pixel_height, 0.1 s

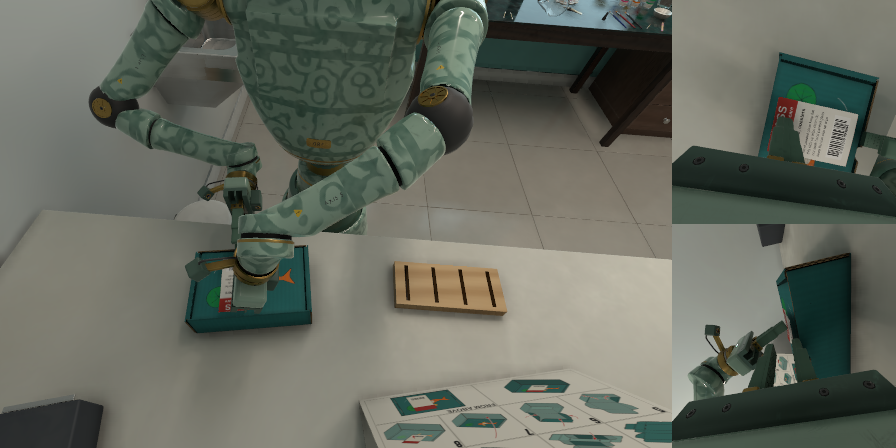R -171 589 367, 10 13 -99, -2 99 13, 23. L -152 596 244, -35 93 -6, -11 3 99, 0. Base. Camera 682, 4 82 58, 100 -5 0

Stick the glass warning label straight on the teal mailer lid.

R230239089500501500501 L238300083500500500500 B500500500
